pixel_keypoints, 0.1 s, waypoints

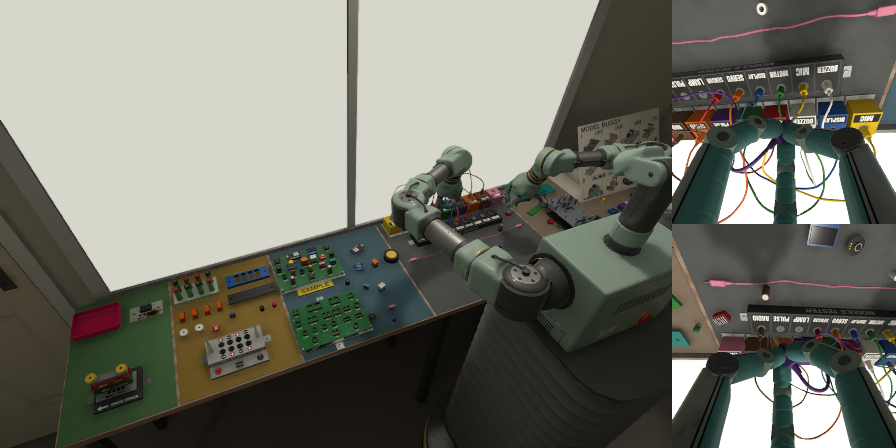R 633 -81 1449, -17 48 86, -98 -18 -9, 4, tips 0 -7 144, 12 4 145, -10 4 145. L 388 -68 1444, 5 56 83, -72 59 -36, 4, tips 0 7 143, 11 -4 144, -11 -4 144. Base. Camera 1099, -2 -74 -67

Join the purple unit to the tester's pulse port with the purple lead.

R691429512669454511665453512t501500501i479498488m521497487 L617425523613451529615448525t500500500i482502490m518502490 B500500500
